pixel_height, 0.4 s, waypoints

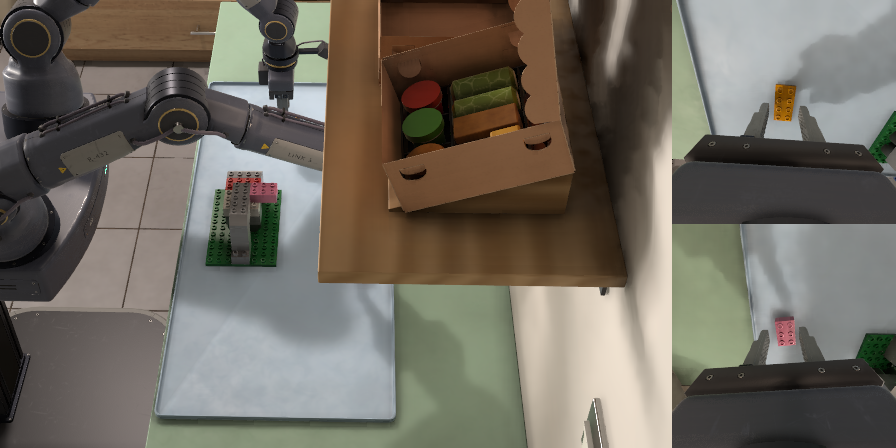R 39 1391 1251, 0 100 0, -100 0 -9, 42. L -112 1405 1656, 0 100 0, 0 0 -100, 42. Base. Camera 1449, 0 72 69, 100 1 0

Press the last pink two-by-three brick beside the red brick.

R361257050 L283110044 B500500500
